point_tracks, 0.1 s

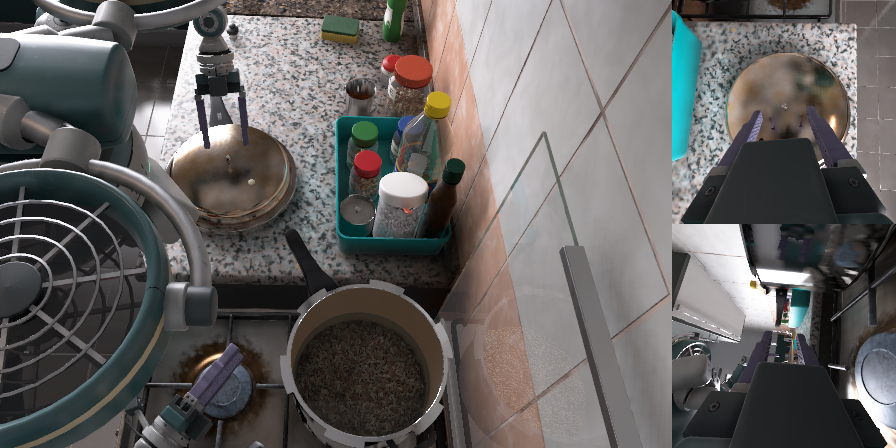R -168 217 897, 58 -71 39, 0 49 87, 35. L -221 -168 1101, 4 90 44, -99 10 -12, 65. Camera 1016, 5 -54 -84
0: (181.9, 417.3, 0.849)
1: (229.8, 350.4, 0.872)
2: (235.4, 359.7, 0.921)
10: (217.5, 79.4, 1.048)
11: (203.7, 141.3, 1.096)
12: (246.6, 137.9, 1.106)

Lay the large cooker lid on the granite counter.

0: (181.9, 417.3, 0.849)
1: (228.5, 348.2, 0.861)
2: (236.6, 361.6, 0.931)
10: (214.6, 57.7, 1.025)
11: (196.9, 122.1, 1.073)
12: (248.1, 118.4, 1.084)
